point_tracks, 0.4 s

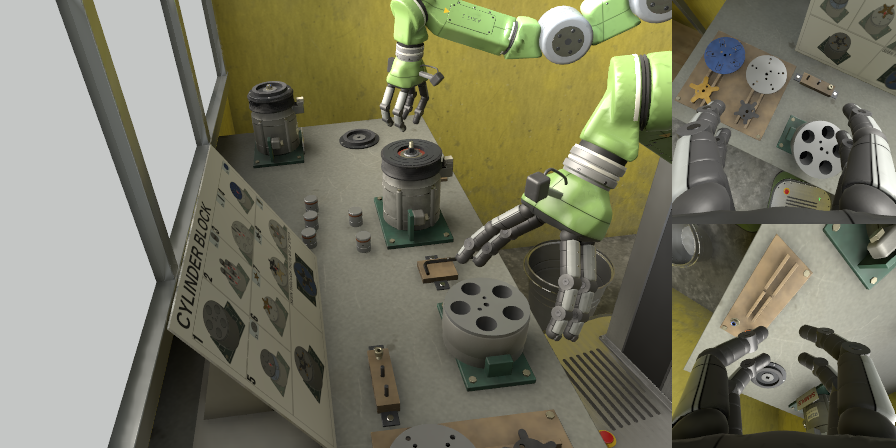R 157 -243 1230, 0 79 61, -69 44 -58, 34, tips 18 -25 147, 18 25 146, -18 25 146, -18 -25 147. L 214 78 628, -42 86 30, -48 -49 72, 126, tips 18 74 147, 18 -74 147, -18 -74 147, -18 74 147. Base. Camera 637, -8 -82 -57
0: (407.1, 68.9, 1.156)
1: (409.6, 115.2, 1.245)
2: (395.4, 122.7, 1.214)
3: (0.018, -0.025, 0.147)
4: (0.018, 0.025, 0.146)
5: (-0.018, 0.025, 0.146)
6: (-0.018, -0.025, 0.147)
10: (570.4, 200.8, 0.593)
11: (473.1, 255.3, 0.681)
12: (563.4, 327.1, 0.576)
13: (0.018, 0.074, 0.147)
14: (0.018, -0.074, 0.147)
15: (-0.018, -0.074, 0.147)
16: (-0.018, 0.074, 0.147)
base: (0.000, 0.000, 0.000)

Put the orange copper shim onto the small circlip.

0: (405.2, 75.3, 1.248)
1: (410.9, 118.0, 1.334)
2: (394.8, 124.5, 1.310)
5: (-0.018, 0.024, 0.147)
6: (-0.018, -0.025, 0.146)
10: (569.3, 201.1, 0.593)
11: (472.3, 255.7, 0.682)
12: (562.4, 327.3, 0.576)
